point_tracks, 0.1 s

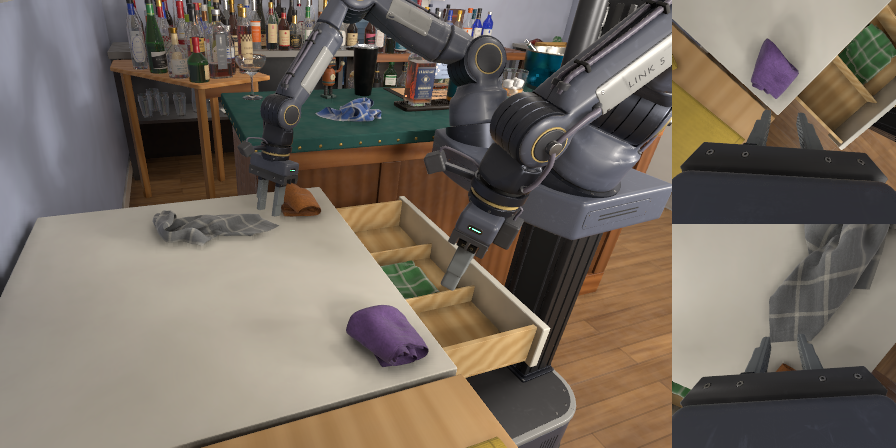R -158 -38 1026, -17 93 34, -80 -33 50, 38. L 172 69 626, -22 79 57, 52 -40 76, 37. Base. Camera 1301, 4 -87 -49
0: (274.1, 156.9, 0.986)
1: (276.9, 210.5, 1.011)
2: (259.2, 203.0, 1.040)
10: (489.6, 203.0, 0.558)
11: (460.2, 262.1, 0.648)
12: (448.0, 281.2, 0.604)
base: (0.000, 0.000, 0.000)

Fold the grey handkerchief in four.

0: (273.5, 160.1, 0.989)
1: (276.0, 213.5, 1.015)
2: (258.7, 205.7, 1.045)
10: (489.7, 203.0, 0.558)
11: (460.2, 262.0, 0.647)
12: (448.1, 281.2, 0.604)
